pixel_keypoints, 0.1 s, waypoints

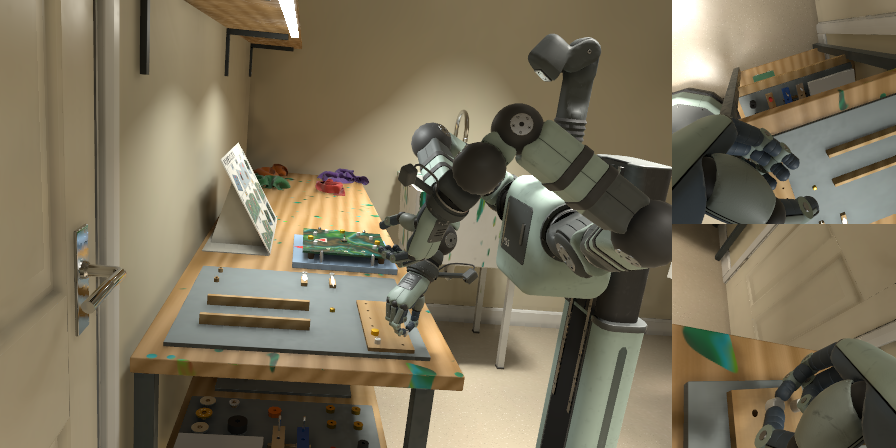R 130 212 1103, -10 97 24, -69 11 -72, 2, tips 14 27 90, 16 47 91, 6 36 56, -8 34 51. L 79 22 904, -62 -1 78, -6 -100 -6, 25, tips 12 -21 105, 18 -58 106, 4 -58 106, -10 -58 102. Base. Camera 500, 9 -97 -24

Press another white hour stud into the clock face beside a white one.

R569532520564617517560619521t500505498i501493497m500500497r500500497 L607521501548495501549542501t500500500i501500500m500500500r499500500 B500499500
